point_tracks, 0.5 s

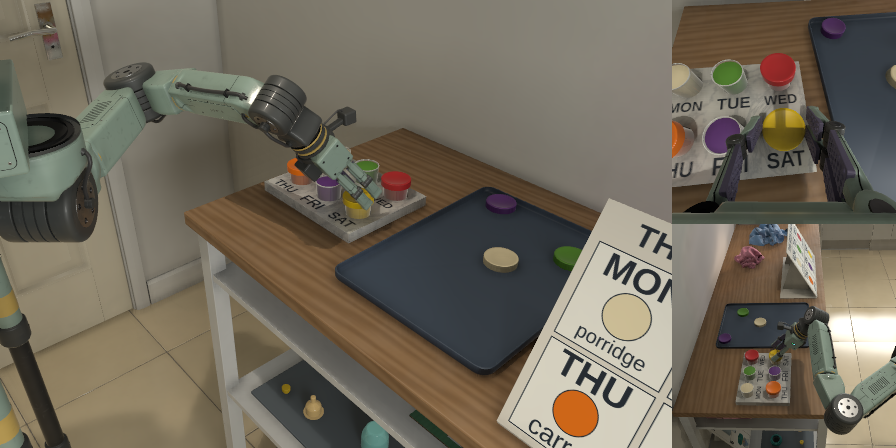R 37 -65 1129, 51 46 73, 58 44 -69, 55. Base. Camera 629, 0 -84 -54
0: (320.5, 150.1, 1.042)
1: (343.5, 178.6, 1.155)
2: (368.9, 195.3, 1.103)
base: (0.000, 0.000, 0.000)

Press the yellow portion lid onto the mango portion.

0: (321.8, 147.8, 1.041)
1: (345.5, 178.9, 1.149)
2: (366.9, 193.0, 1.106)
